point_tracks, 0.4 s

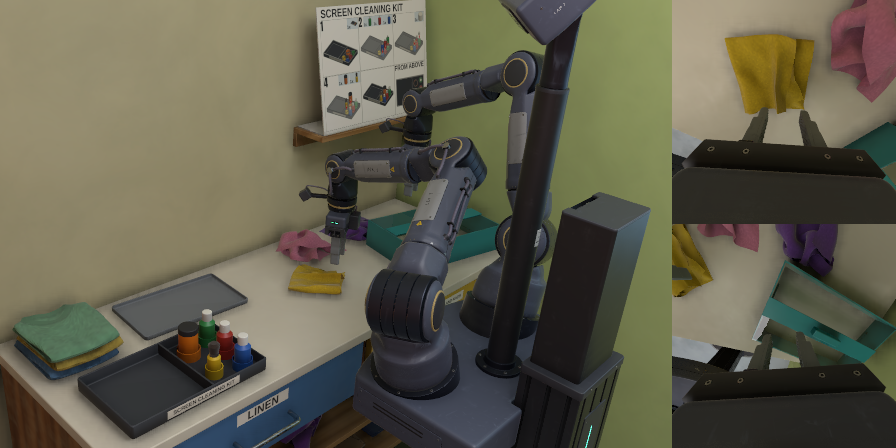R 189 -90 1825, -6 91 41, 40 -36 84, 34. L 4 73 1725, -7 91 41, 24 -39 89, 44. Base. Camera 854, 7 -91 -41
0: (415.2, 142.0, 1.775)
1: (406.6, 190.8, 1.802)
2: (413.3, 184.1, 1.848)
10: (340.3, 207.3, 1.676)
11: (339.8, 247.8, 1.754)
12: (333.5, 259.2, 1.697)
base: (0.000, 0.000, 0.000)

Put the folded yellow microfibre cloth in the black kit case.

0: (415.2, 142.1, 1.776)
1: (406.6, 190.9, 1.802)
2: (413.2, 184.2, 1.848)
10: (335.0, 197.1, 1.653)
11: (334.7, 238.6, 1.732)
12: (328.1, 249.9, 1.674)
